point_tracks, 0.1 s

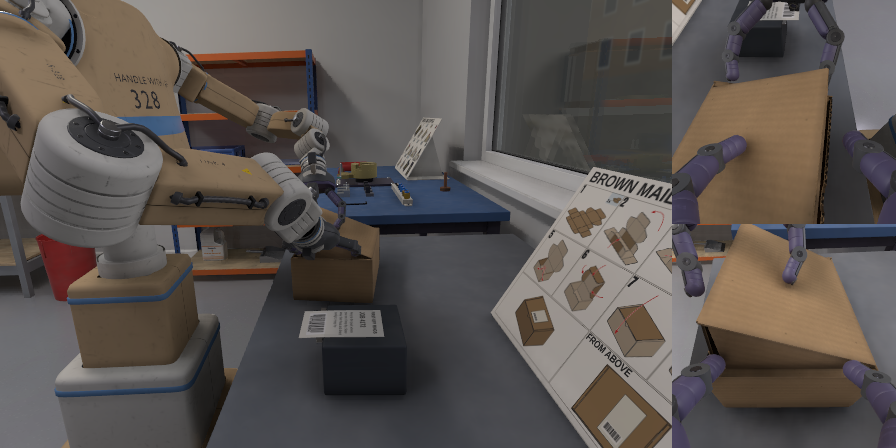R -20 51 790, 18 29 94, 98 2 -20, 95, tips 0 -56 146, 0 56 147. L -37 2 880, 9 82 -57, -100 7 -6, 77, tips 0 56 146, 0 -38 147. Base. Camera 364, -3 -96 -26
0: (309.5, 232.9, 0.678)
1: (295.6, 248.7, 0.802)
2: (354.1, 250.8, 0.779)
3: (0.000, -0.056, 0.146)
4: (0.000, 0.056, 0.147)
10: (313.9, 181.1, 0.948)
11: (294.8, 225.4, 0.877)
12: (340.2, 222.0, 0.883)
13: (0.000, 0.056, 0.146)
14: (0.000, -0.038, 0.147)
base: (0.000, 0.000, 0.000)

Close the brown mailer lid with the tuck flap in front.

0: (309.6, 233.0, 0.678)
1: (295.7, 248.7, 0.802)
2: (354.2, 250.9, 0.779)
10: (314.0, 181.2, 0.948)
11: (294.4, 225.6, 0.877)
12: (340.7, 222.1, 0.883)
13: (0.000, 0.058, 0.146)
14: (0.000, -0.037, 0.147)
